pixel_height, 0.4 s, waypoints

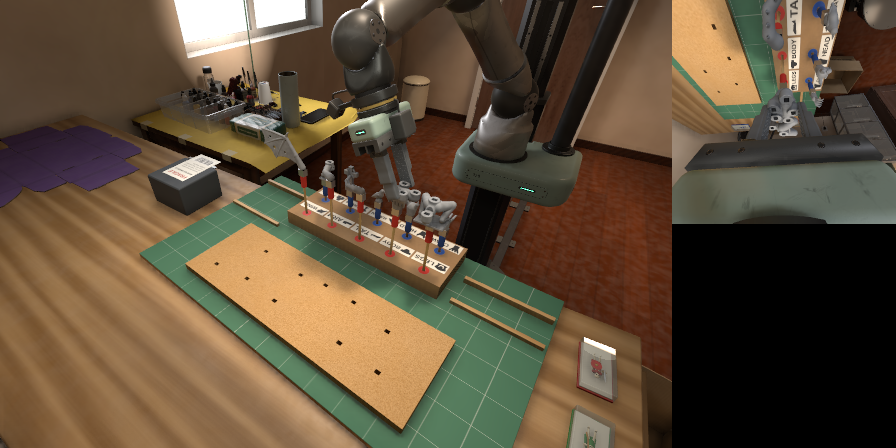R 104 301 491, 32 91 -27, 61 2 79, 38. Base. Camera 491, 0 61 79, 100 0 0

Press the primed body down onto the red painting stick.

R397185191501500499498 B500500500
